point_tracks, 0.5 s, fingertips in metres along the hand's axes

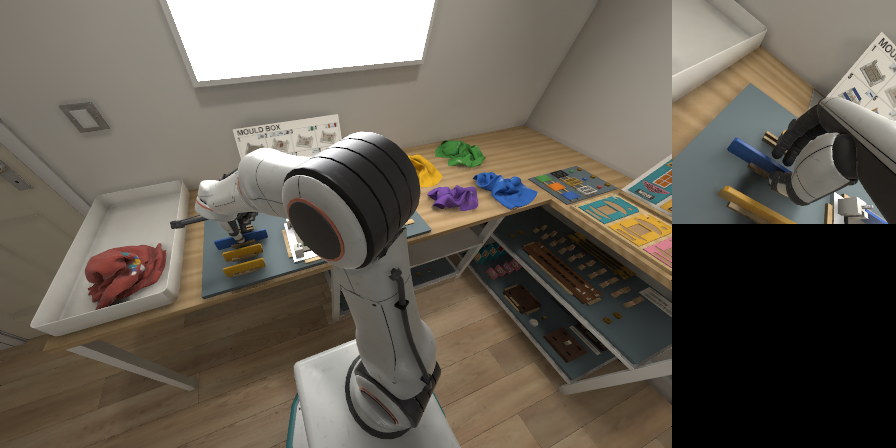R -325 35 793, 0 68 73, -33 -69 64, 18, tips 22 46 177, 33 86 178, 9 86 178, -14 57 94, -30 55 85. Base. Camera 669, 0 -68 -74
0: (227.1, 207.5, 0.705)
1: (239.6, 237.4, 0.780)
2: (238.8, 229.3, 0.805)
3 thumb: (0.022, 0.046, 0.177)
4 index: (0.033, 0.086, 0.178)
5 middle: (0.009, 0.086, 0.178)
6 ring: (-0.014, 0.057, 0.094)
7 little: (-0.030, 0.055, 0.085)
base: (0.000, 0.000, 0.000)

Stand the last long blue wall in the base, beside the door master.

0: (227.2, 207.6, 0.705)
1: (239.5, 236.2, 0.784)
2: (239.0, 230.5, 0.801)
3 thumb: (0.022, 0.053, 0.177)
4 index: (0.033, 0.080, 0.178)
5 middle: (0.009, 0.080, 0.178)
6 ring: (-0.014, 0.058, 0.094)
7 little: (-0.029, 0.055, 0.084)
